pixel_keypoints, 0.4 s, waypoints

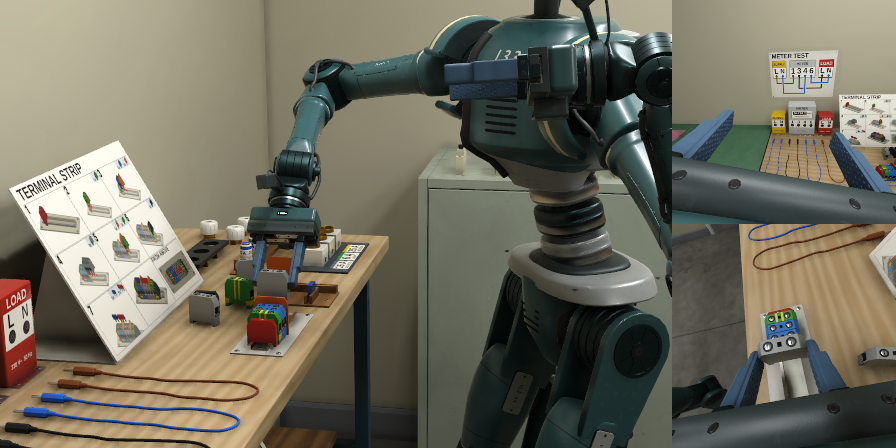R -98 87 1788, -14 86 -49, -98 -3 22, 49. L 130 -150 1194, -99 5 14, 14 2 99, 110. Base. Camera 602, -2 -97 -24

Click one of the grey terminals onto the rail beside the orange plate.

R450517502456615503421613502 L734276500 B500500500
